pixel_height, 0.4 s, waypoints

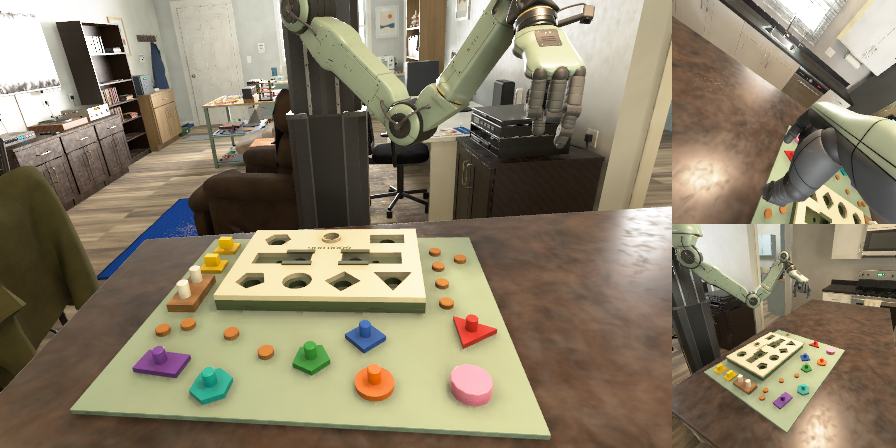R 343 156 667, 0 100 -1, -10 -1 -99, 51, tips 20 6 149, 20 101 149, 8 52 90, -13 48 80. Base. Camera 426, -3 41 91, 100 7 0

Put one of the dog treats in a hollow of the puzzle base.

R548130271500500500478t502516480i502487482m500500500r500500500 B500500500
